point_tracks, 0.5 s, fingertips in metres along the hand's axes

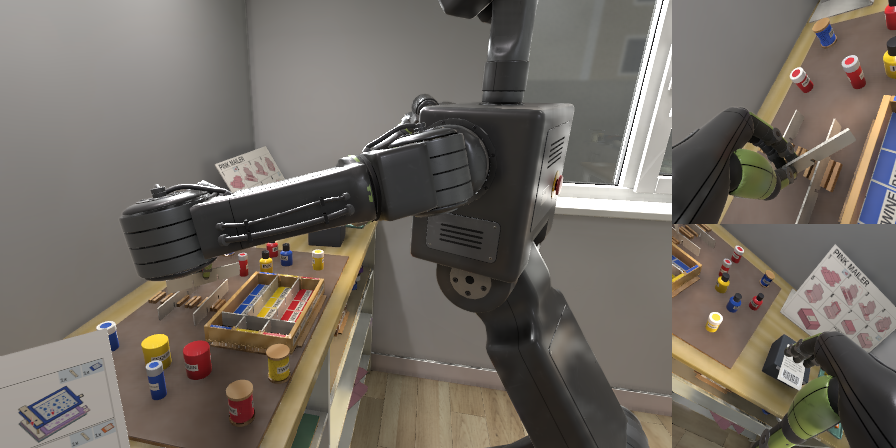R 140 -134 1145, 1 94 33, -97 -7 22, 96, tips 15 -12 123, 21 106 124, 4 106 125, -13 107 122, -28 104 102. L -295 109 886, -3 94 35, 63 29 -72, 0, tips 15 -41 124, 24 -53 125, 6 -54 125, -10 -41 57, -22 -42 51. Base. Camera 1301, 0 -94 -33
0: (384.6, 135.1, 1.106)
1: (403.4, 177.9, 1.132)
2: (363.5, 176.2, 1.158)
3 thumb: (0.015, -0.012, 0.123)
4 index: (0.021, 0.106, 0.124)
5 middle: (0.004, 0.106, 0.125)
6 ring: (-0.013, 0.107, 0.122)
7 little: (-0.028, 0.104, 0.102)
10: (198.9, 221.3, 0.844)
11: (205.7, 272.9, 0.879)
12: (202.2, 269.5, 0.894)
13 thumb: (0.015, -0.041, 0.124)
14 index: (0.024, -0.053, 0.125)
15 middle: (0.006, -0.054, 0.125)
16 ring: (-0.010, -0.041, 0.057)
17 little: (-0.022, -0.042, 0.051)
base: (0.000, 0.000, 0.000)

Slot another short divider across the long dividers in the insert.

0: (384.5, 135.1, 1.106)
1: (403.3, 177.9, 1.133)
2: (363.5, 176.2, 1.158)
10: (244.3, 229.6, 0.803)
11: (248.1, 283.3, 0.839)
12: (250.3, 278.5, 0.857)
13 thumb: (0.017, -0.059, 0.117)
14 index: (0.022, -0.045, 0.122)
15 middle: (0.006, -0.046, 0.121)
16 ring: (-0.010, -0.043, 0.055)
17 little: (-0.021, -0.041, 0.051)
